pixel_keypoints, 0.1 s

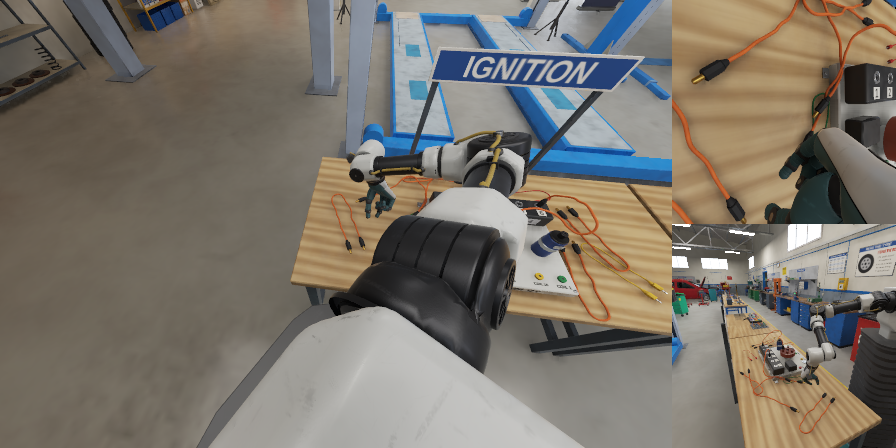R 132 -34 795, -21 90 37, 79 -6 61, 17, tips 15 25 124, 15 69 125, 7 43 74, -10 40 66, -21 39 60. Base. Head -52 55. Camera 736, 0 -57 -82

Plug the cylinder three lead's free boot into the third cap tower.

R559436493542483505553485498t500500500i500500500m500500500r500500500l500500500 B500500500
